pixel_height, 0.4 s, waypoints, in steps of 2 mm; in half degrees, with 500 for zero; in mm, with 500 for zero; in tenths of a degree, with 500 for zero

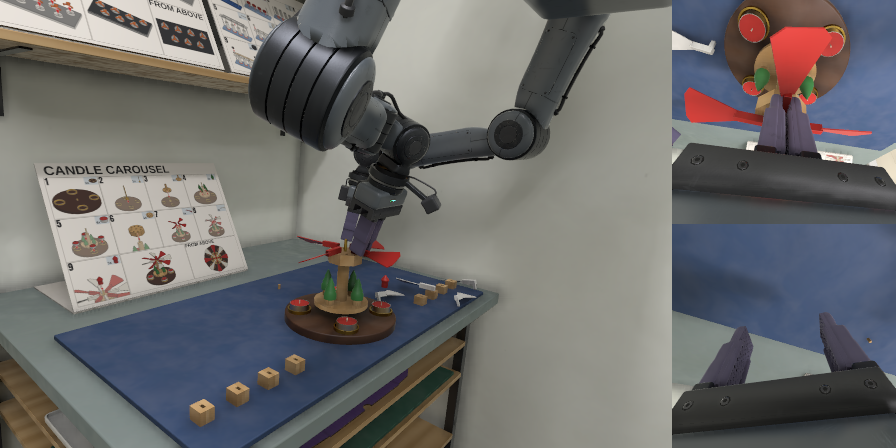R 48 233 1095, -17 98 1, -7 0 -100, 74. L 59 191 777, -25 95 21, -62 1 -78, 7. Base. Camera 1203, 1 19 98, 100 -7 0

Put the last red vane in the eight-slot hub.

R347231485 L360246506500500500515 B500500500
